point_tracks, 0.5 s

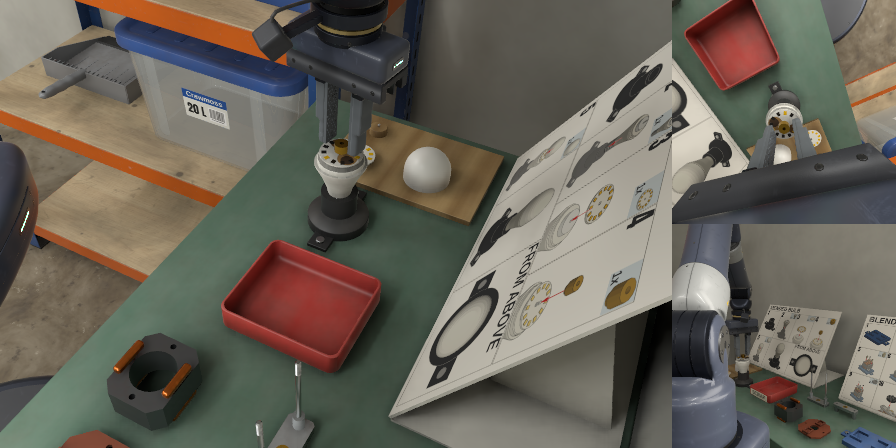R 7 -93 700, -4 72 70, -81 -43 40, 26. Camera 547, 3 -71 -70
0: (346.9, 29.7, 0.616)
1: (359.6, 143.1, 0.690)
2: (323.6, 126.5, 0.709)

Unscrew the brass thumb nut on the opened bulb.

0: (346.2, 37.0, 0.622)
1: (348.7, 144.0, 0.701)
2: (333.3, 136.6, 0.709)
